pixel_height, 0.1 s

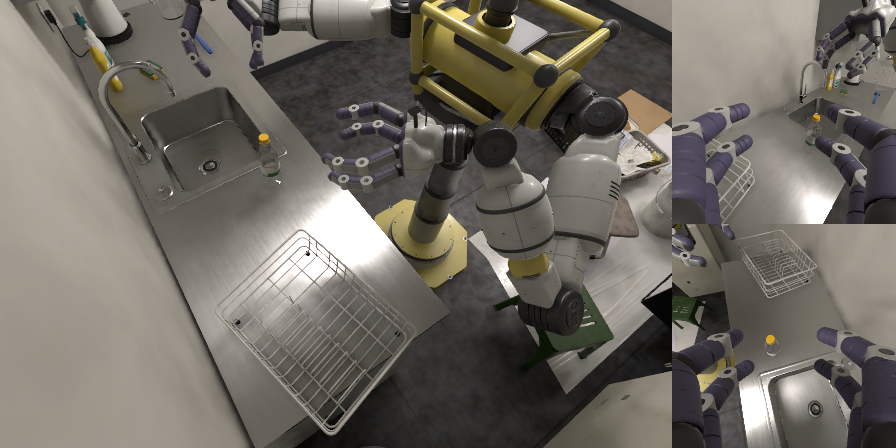R -288 611 870, 17 77 -62, -95 -4 -31, 117, tips 29 -77 234, 29 65 234, -29 65 234, -29 -65 234. L 10 645 604, -95 23 19, 20 1 98, 120, tips 29 78 235, 29 -68 235, -29 -68 235, -29 68 235. Camera 1024, 0 86 52, 100 0 0

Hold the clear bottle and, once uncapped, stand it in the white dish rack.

R232072393519503506481t500510500i500488500m500488500r500512500 L329142348499503496485t500490500i500505500m500505500r500495500
